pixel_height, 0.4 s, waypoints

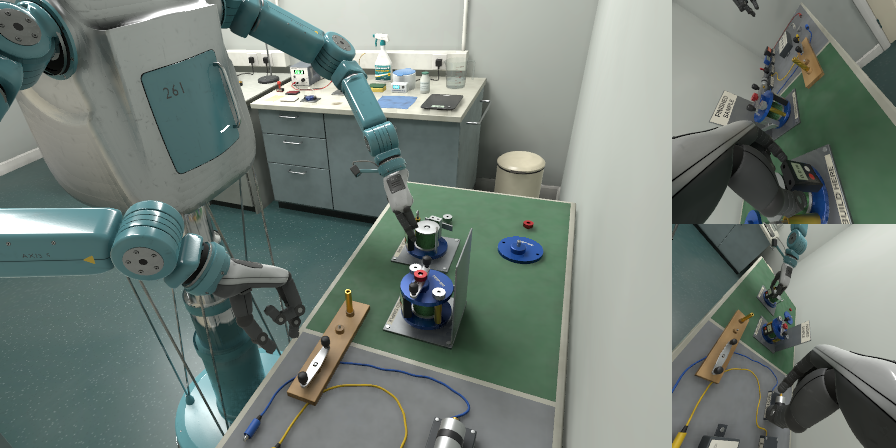R -116 447 431, 22 94 -26, 77 0 64, 12, tips 15 28 124, 15 65 126, 7 44 74. L 121 584 877, 30 95 1, -7 1 100, 30, tips 15 -16 124, 15 -78 126, 6 -43 74. Base. Camera 656, -5 53 84, 100 9 0

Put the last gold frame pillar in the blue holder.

Rt500500500i500500500m500499499 L408219099500500500499t500500500i500499500m500500500 B500500500
